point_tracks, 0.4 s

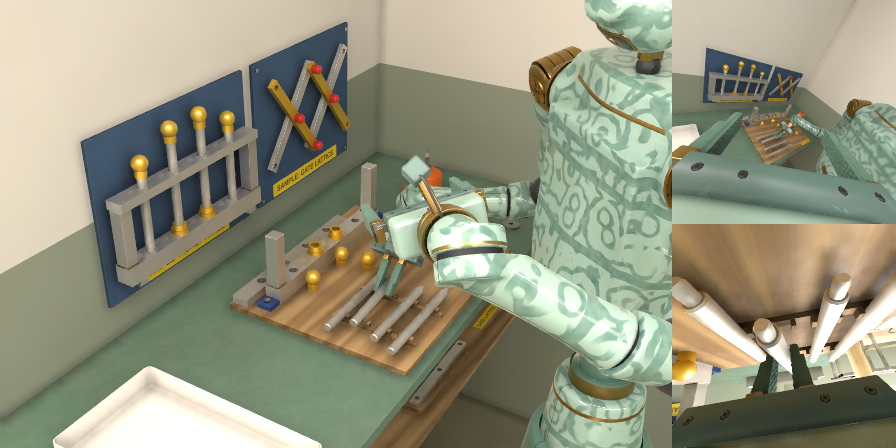R 104 141 1784, -36 92 -14, 86 28 -42, 18. L 98 -30 1053, -20 -31 93, 95 -29 11, 110. Base. Camera 1057, 0 -87 -49
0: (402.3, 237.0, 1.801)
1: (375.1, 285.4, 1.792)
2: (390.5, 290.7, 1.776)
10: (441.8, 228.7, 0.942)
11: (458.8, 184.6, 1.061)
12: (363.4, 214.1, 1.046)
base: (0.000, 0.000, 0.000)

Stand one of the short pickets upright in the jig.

0: (389.5, 213.6, 1.767)
1: (366.7, 264.7, 1.770)
2: (375.7, 267.9, 1.769)
10: (441.7, 228.5, 0.942)
11: (458.7, 184.5, 1.061)
12: (363.4, 213.9, 1.046)
base: (0.000, 0.000, 0.001)
